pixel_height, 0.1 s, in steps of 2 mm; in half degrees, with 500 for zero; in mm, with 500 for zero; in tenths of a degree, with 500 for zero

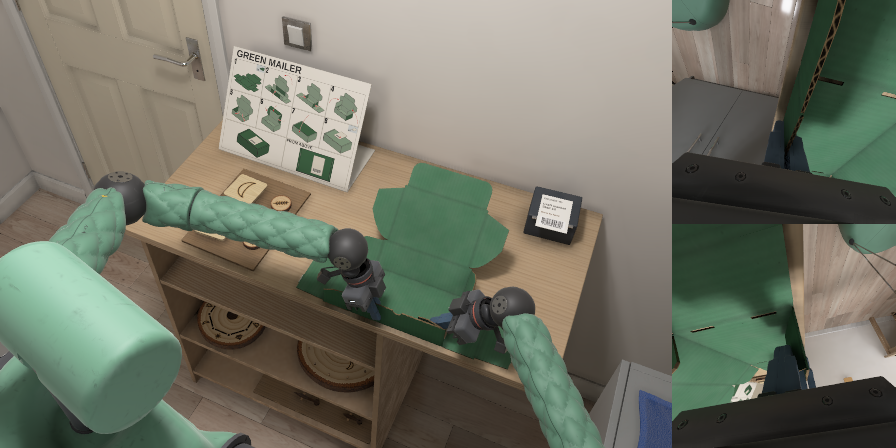R 202 1241 807, -63 71 31, -43 1 -90, 0. L 72 1255 845, 32 94 -14, 43 -1 90, 3. Base. Camera 2172, -1 75 67, 100 2 0

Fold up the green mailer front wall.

R435322465500500500501 L376313457499500500497 B500500500
